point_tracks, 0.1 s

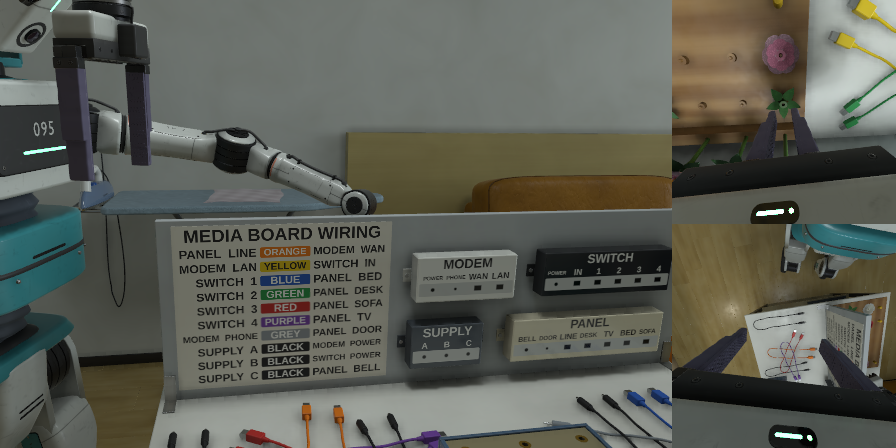R -270 -75 667, -2 97 23, 13 -23 97, 128. L 53 217 1143, 2 100 8, 96 -4 27, 26. Base. Camera 538, 2 -97 -23
0: (105.6, 58.6, 0.640)
1: (78.2, 169.4, 0.596)
2: (141.8, 154.9, 0.739)
10: (359.5, 270.2, 1.133)
11: (371.1, 326.1, 1.149)
12: (350.0, 328.3, 1.136)
base: (0.000, 0.000, 0.000)

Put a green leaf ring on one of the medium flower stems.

0: (105.6, 58.7, 0.639)
1: (78.2, 169.5, 0.596)
2: (141.8, 155.0, 0.739)
10: (359.1, 269.8, 1.136)
11: (370.8, 325.5, 1.152)
12: (349.7, 327.7, 1.139)
